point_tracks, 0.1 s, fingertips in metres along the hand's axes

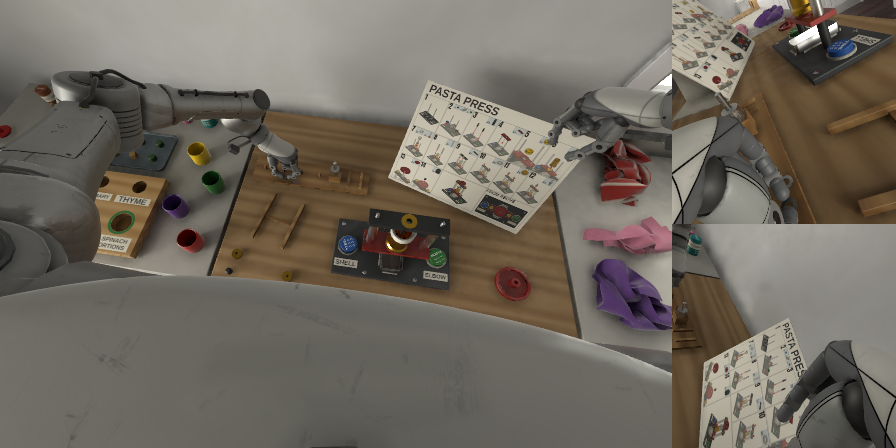R 435 -148 533, 0 40 92, -45 -82 35, 14, tips 15 30 134, 17 72 136, 7 47 80, -11 44 72. L -160 -152 899, -2 54 84, -99 -14 6, 0, tips 18 -39 123, 19 -63 123, 7 -47 73, -11 -44 65. Base. Head 9 66. Camera 1583, 0 -41 -91
0: (621.9, 93.8, 0.423)
1: (569.2, 151.9, 0.527)
2: (556.2, 139.1, 0.539)
3 thumb: (0.015, 0.030, 0.134)
4 index: (0.017, 0.072, 0.136)
5 middle: (0.007, 0.047, 0.080)
6 ring: (-0.011, 0.044, 0.072)
10: (279.8, 147.2, 0.798)
11: (282.2, 175.4, 0.900)
12: (288.2, 176.2, 0.898)
13 thumb: (0.018, -0.039, 0.123)
14 index: (0.019, -0.063, 0.123)
15 middle: (0.007, -0.047, 0.073)
16 ring: (-0.011, -0.044, 0.065)
base: (0.000, 0.000, 0.000)
head: (0.151, 1.149)

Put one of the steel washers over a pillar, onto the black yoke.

0: (622.0, 93.9, 0.423)
1: (569.4, 151.9, 0.527)
2: (556.3, 139.1, 0.539)
10: (279.2, 144.4, 0.787)
11: (281.7, 173.4, 0.888)
12: (287.8, 174.2, 0.887)
13 thumb: (0.018, -0.042, 0.122)
14 index: (0.019, -0.060, 0.122)
15 middle: (0.007, -0.048, 0.073)
16 ring: (-0.011, -0.044, 0.064)
